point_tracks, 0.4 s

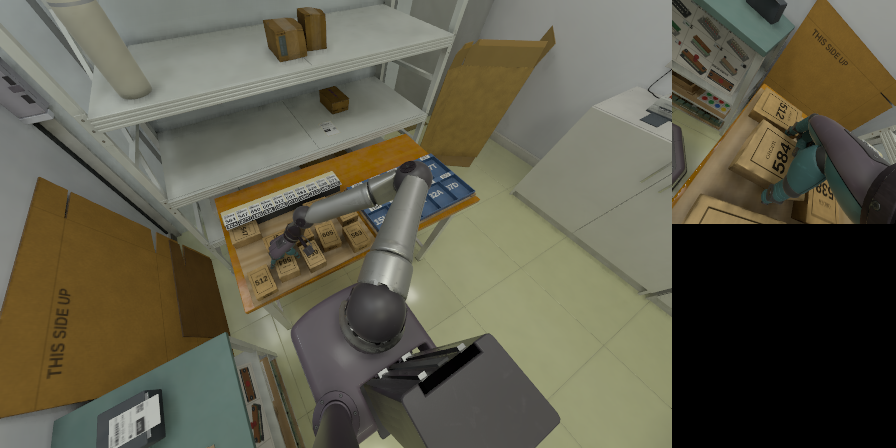R -199 145 872, 0 56 83, -90 36 -24, 63, tips 15 -7 124, 15 99 126, 6 43 74, -10 40 66, -21 39 60. Base. Camera 1621, 0 -56 -83
0: (277.1, 245.7, 0.772)
1: (293.9, 256.1, 0.882)
2: (273.5, 264.5, 0.862)
3: (0.015, -0.007, 0.124)
4: (0.015, 0.099, 0.126)
5: (0.006, 0.043, 0.074)
6: (-0.010, 0.040, 0.066)
7: (-0.021, 0.039, 0.060)
base: (0.000, 0.000, 0.000)

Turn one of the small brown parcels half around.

0: (277.1, 245.7, 0.772)
1: (292.7, 256.6, 0.881)
2: (274.9, 264.0, 0.864)
3: (0.015, 0.003, 0.125)
4: (0.015, 0.097, 0.126)
5: (0.006, 0.043, 0.075)
6: (-0.010, 0.040, 0.065)
